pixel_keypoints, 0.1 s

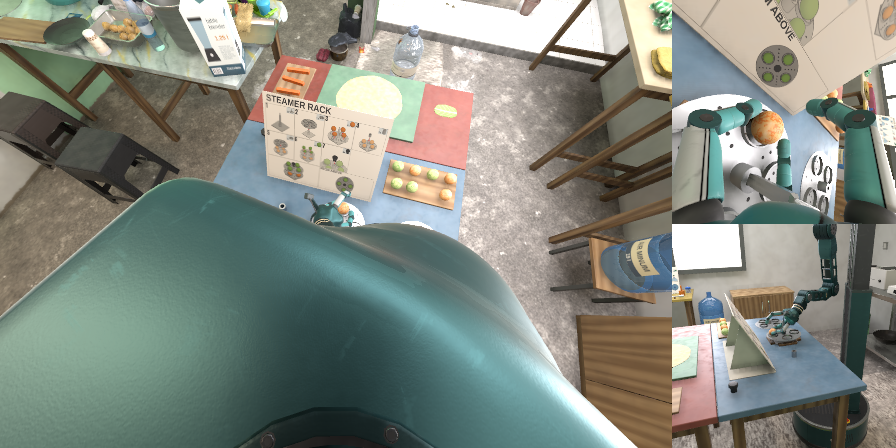R 27 -68 788, 47 -49 74, 87 9 -48, 61, tips 0 -38 153, 33 19 152, -34 20 153. Base. Head 37 70. Camera 793, 0 -35 -94

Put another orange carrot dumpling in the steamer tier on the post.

R496487469501461476524463468t500500500i500500500m501500500
